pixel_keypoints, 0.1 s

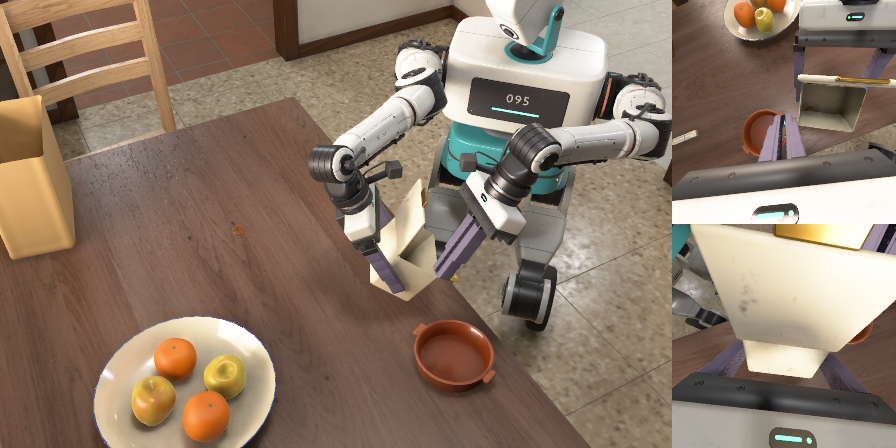R 110 69 1317, 45 65 61, -3 70 -72, 110. L 184 77 1215, -47 75 47, -25 -62 74, 7. Camera 1815, 0 -72 -70

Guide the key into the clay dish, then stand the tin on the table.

R531491500557519497559590503 L645522505609602496614613501
